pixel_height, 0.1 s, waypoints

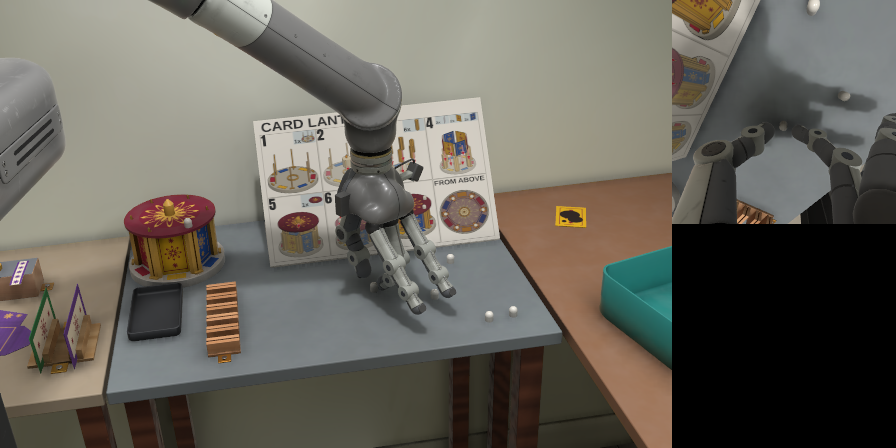R 19 653 1090, -2 100 1, 64 2 -77, 23, tips 0 -25 175, 30 124 158, 0 21 177, -30 124 158. Camera 688, -3 46 89, 100 6 0

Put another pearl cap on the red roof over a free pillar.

R374276024499500499502t500500500i500501500m500502501r500500498
